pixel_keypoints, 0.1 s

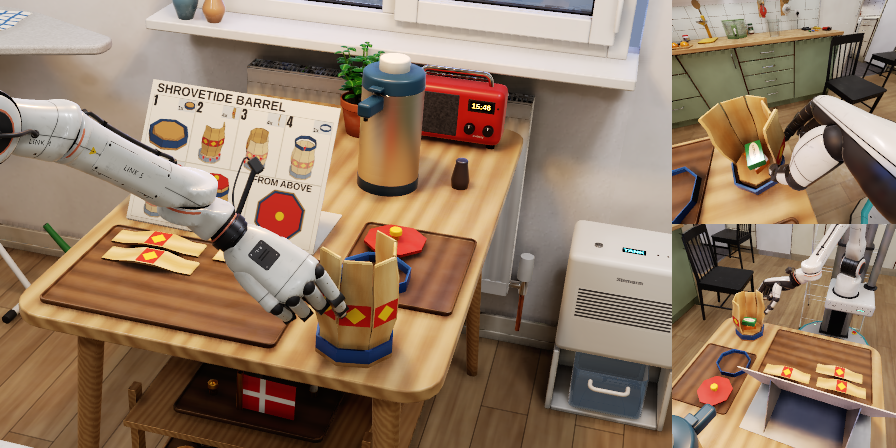R -20 127 1684, 42 53 74, 66 38 -65, 32, tips 21 30 177, 22 102 178, 9 64 89, -14 61 79, -31 59 72. Base. Camera 1772, 4 -88 -47

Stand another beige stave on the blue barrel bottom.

R454561501480608498494622504t500514498i501487497m500499500r500500500l501499501 B500500500
